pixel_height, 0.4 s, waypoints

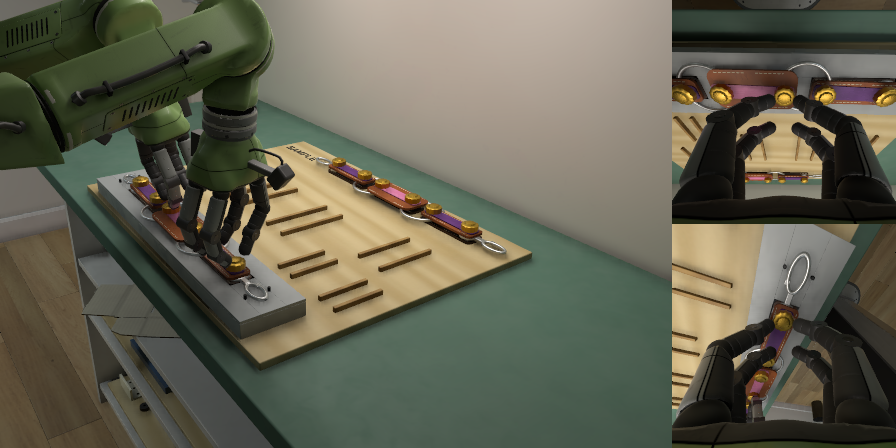R -129 368 702, -10 99 7, -56 0 -83, 19, tips 18 -18 147, 18 18 146, -18 17 146, -18 -18 146. L -219 366 864, 17 98 12, -57 0 82, 19, tips 18 17 146, 18 -17 146, -18 -17 147, -18 18 146. Base. Camera 442, 1 43 90, 100 -2 0

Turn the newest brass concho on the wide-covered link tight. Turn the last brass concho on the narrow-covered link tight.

R220251072500388500501i500500500m500500500r500500500 L171190073500389500501i500500500m500501500r500499500
